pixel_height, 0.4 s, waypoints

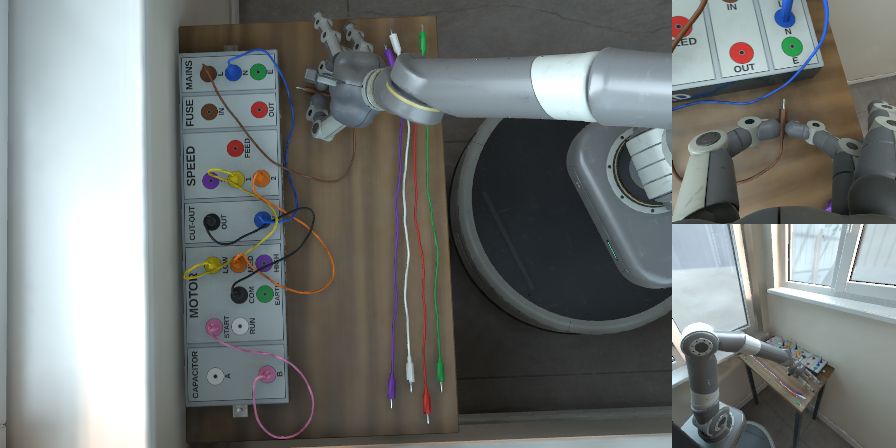R -47 1352 374, -52 82 22, 23 -11 97, 4, tips 0 -16 158, 30 113 167, 0 11 160, -30 113 166. Base. Camera 1373, -1 99 12, 100 1 0

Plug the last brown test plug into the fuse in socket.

R316085055500500500496t500505497i500487508m500492496r500487508
